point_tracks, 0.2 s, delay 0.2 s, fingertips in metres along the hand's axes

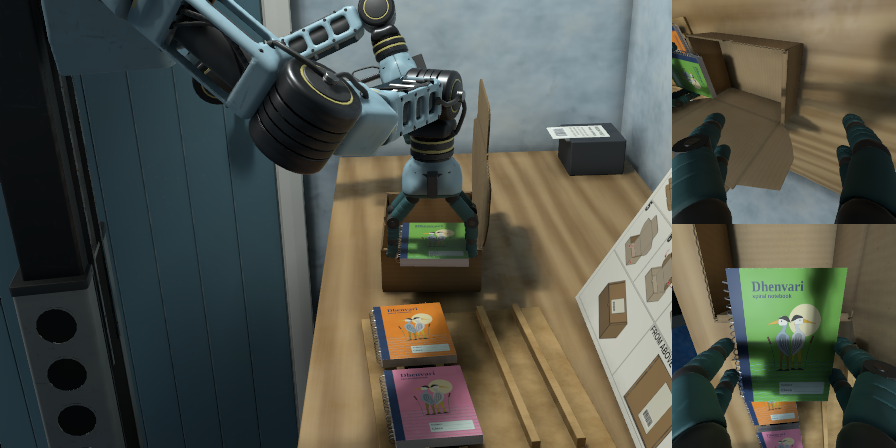R 139 28 1177, 5 91 40, 99 0 -11, 96, tips 18 -57 131, 19 55 132, -19 55 131, -19 -57 132. L 145 -169 1437, 32 94 -6, 8 3 100, 112, tips 19 66 132, 19 -66 131, -19 -66 131, -19 66 131. Base. Camera 610, -5 -91 -40
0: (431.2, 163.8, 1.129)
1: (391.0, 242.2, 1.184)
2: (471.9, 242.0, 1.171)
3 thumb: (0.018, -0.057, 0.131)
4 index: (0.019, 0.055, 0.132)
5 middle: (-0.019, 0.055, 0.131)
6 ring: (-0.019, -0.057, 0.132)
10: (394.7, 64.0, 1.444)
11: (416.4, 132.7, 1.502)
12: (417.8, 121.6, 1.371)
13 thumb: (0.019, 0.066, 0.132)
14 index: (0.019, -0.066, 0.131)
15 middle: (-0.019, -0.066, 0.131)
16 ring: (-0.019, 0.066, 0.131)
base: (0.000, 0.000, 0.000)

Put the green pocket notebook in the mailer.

0: (429.8, 140.1, 1.225)
1: (397.6, 213.6, 1.279)
2: (462.8, 213.1, 1.268)
3 thumb: (0.018, -0.044, 0.133)
4 index: (0.019, 0.033, 0.133)
5 middle: (-0.019, 0.033, 0.133)
6 ring: (-0.019, -0.035, 0.134)
10: (394.3, 63.9, 1.444)
11: (416.1, 132.7, 1.503)
12: (417.4, 121.5, 1.371)
